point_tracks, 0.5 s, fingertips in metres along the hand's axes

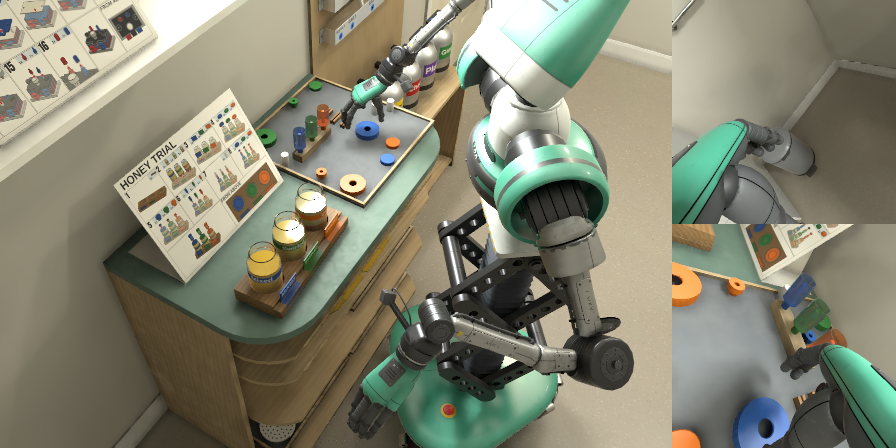R 83 -303 1904, -2 67 74, -97 18 -18, 88, tips 15 -5 125, 24 98 125, 6 98 126, -10 40 67, -21 39 60. L 78 332 1196, 1 68 74, 79 -45 41, 96, tips 15 12 123, 21 -106 124, 4 -106 125, -12 -107 122, -28 -104 102. Base. Camera 2083, -1 -67 -74
0: (365.4, 86.1, 1.814)
1: (380.9, 117.1, 1.914)
2: (345.5, 122.6, 1.894)
3 thumb: (0.015, -0.005, 0.125)
4 index: (0.024, 0.098, 0.125)
5 middle: (0.006, 0.098, 0.126)
6 ring: (-0.010, 0.040, 0.067)
7 little: (-0.021, 0.039, 0.060)
10: (379.8, 370.0, 1.108)
11: (400.9, 385.7, 1.220)
12: (352.6, 421.4, 1.173)
13 thumb: (0.015, 0.012, 0.123)
14 index: (0.021, -0.106, 0.124)
15 middle: (0.004, -0.106, 0.125)
16 ring: (-0.012, -0.107, 0.122)
17 little: (-0.028, -0.104, 0.102)
base: (0.000, 0.000, 0.000)

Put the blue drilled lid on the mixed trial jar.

0: (368.0, 87.1, 1.834)
1: (383.5, 117.1, 1.934)
2: (348.8, 123.4, 1.914)
10: (379.5, 370.0, 1.108)
11: (400.7, 385.7, 1.220)
12: (352.4, 421.4, 1.173)
